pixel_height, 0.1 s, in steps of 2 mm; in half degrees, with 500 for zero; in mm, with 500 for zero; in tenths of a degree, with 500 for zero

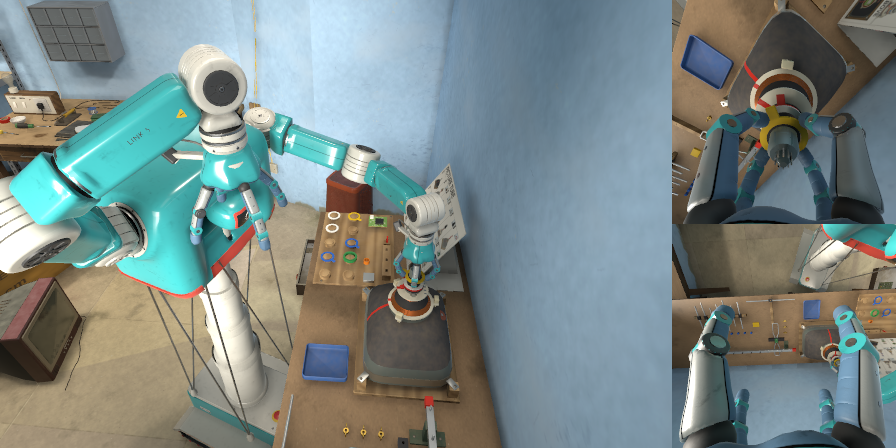R -150 388 492, 0 100 0, 80 -1 60, 126, tips 0 -73 123, 72 0 123, 0 72 123, -72 0 123. L 198 781 742, 1 100 -1, 24 0 97, 47, tips 0 30 122, 30 0 123, 0 -30 123, -30 0 123. Base. Camera 1806, -1 63 77, 100 1 0

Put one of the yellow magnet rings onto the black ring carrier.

R240217709 L414274511502500502486t500495499i491502497m500509498r509502498
